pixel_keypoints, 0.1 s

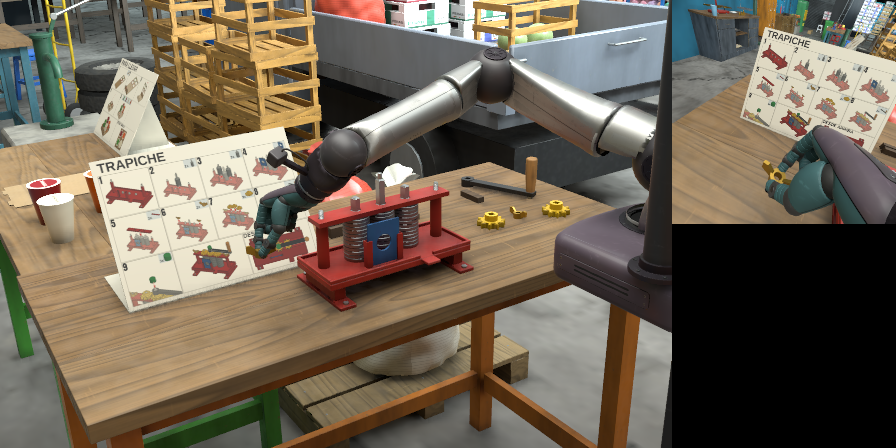R -127 42 1393, -32 94 13, -54 -30 79, 6, tips 22 32 124, 16 60 125, 6 45 63, -10 43 56, -22 42 51. Base. Camera 707, -5 -93 -37

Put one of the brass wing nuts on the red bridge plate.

R471400527453497529448492526t497524491i504477490m500500500r500500500l500500500
